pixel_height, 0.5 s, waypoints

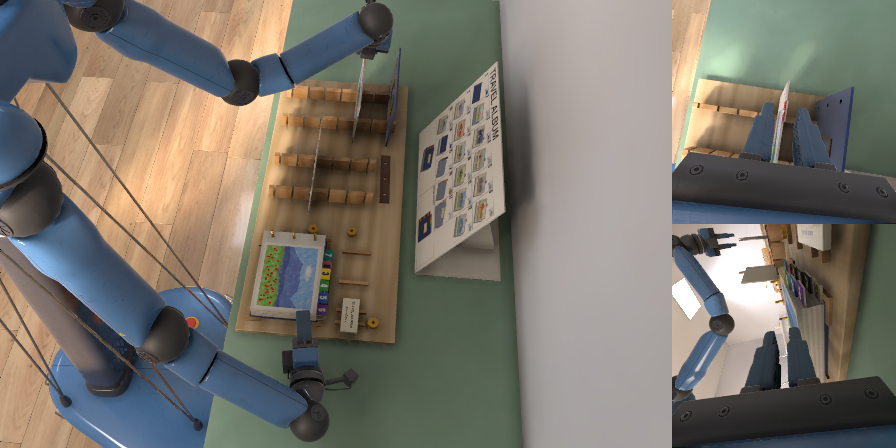R -64 1332 678, -8 10 99, -1 100 -10, 14. L 77 1198 1341, -4 83 55, 99 12 -9, 24. Base. Camera 1399, 0 82 57, 100 0 0

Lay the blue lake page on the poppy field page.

R303275120498497448510 L365048201 B500500500
